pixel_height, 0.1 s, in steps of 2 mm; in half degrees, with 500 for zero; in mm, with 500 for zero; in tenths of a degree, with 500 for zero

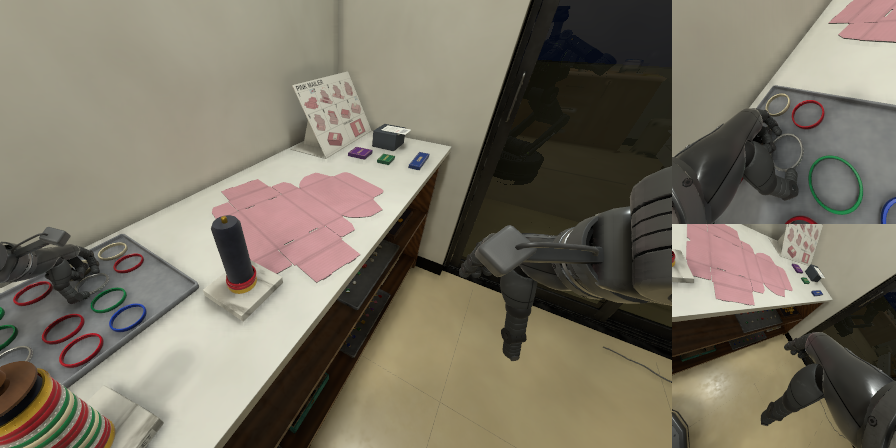R 193 289 216, 0 100 0, 0 0 100, 96, tips 15 -12 123, 21 106 124, 4 106 125, -13 107 122, -28 104 102. L -525 457 392, 17 98 6, 37 0 -93, 37, tips 15 -11 113, 15 -83 114, 6 -43 75, -10 -40 66, -21 -39 60. Base. Camera 1266, 0 60 80, 100 0 0

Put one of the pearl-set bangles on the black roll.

R487303489500500500500 L092284404500500500493t501495494i501505493m500500499l500501500 B500500500
